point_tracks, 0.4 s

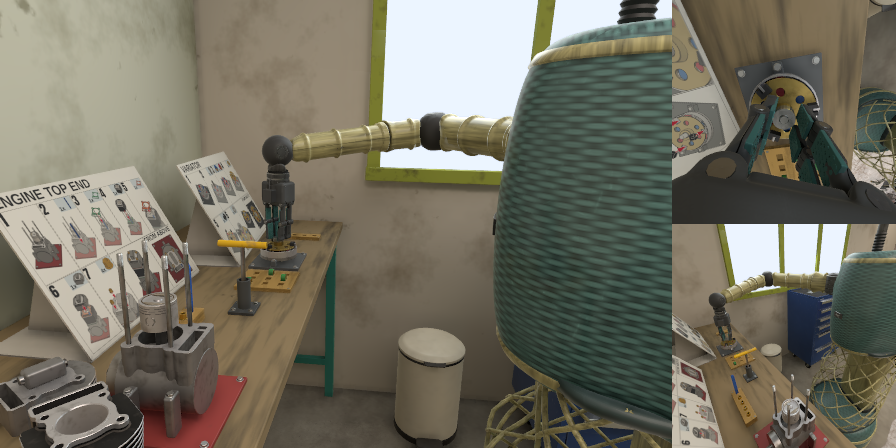R -165 24 1250, -2 97 23, 85 14 -51, 27. Base. Camera 422, 2 -97 -24
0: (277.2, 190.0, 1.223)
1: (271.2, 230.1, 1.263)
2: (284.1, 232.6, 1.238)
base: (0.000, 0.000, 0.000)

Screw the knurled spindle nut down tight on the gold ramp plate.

0: (277.2, 190.1, 1.223)
1: (271.0, 230.7, 1.257)
2: (283.9, 232.3, 1.244)
